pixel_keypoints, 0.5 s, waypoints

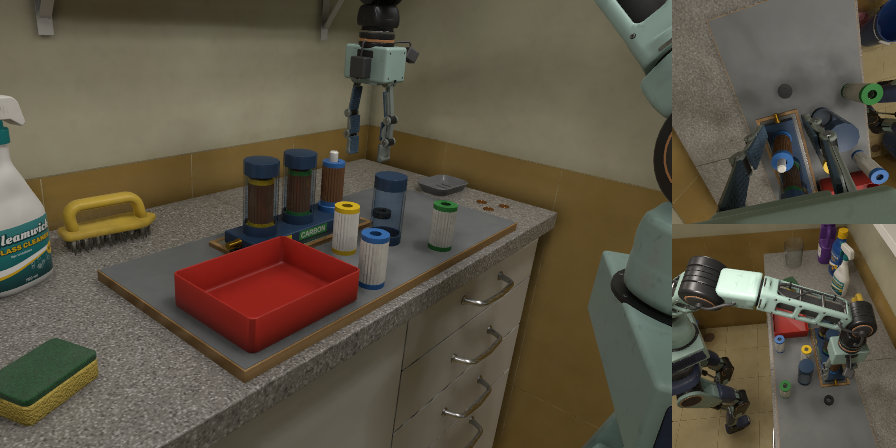R 61 -147 1035, -6 93 36, 75 28 -60, 62. Base. Camera 1268, 7 -93 -36

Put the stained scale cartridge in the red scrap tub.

R510248454489346457523358454
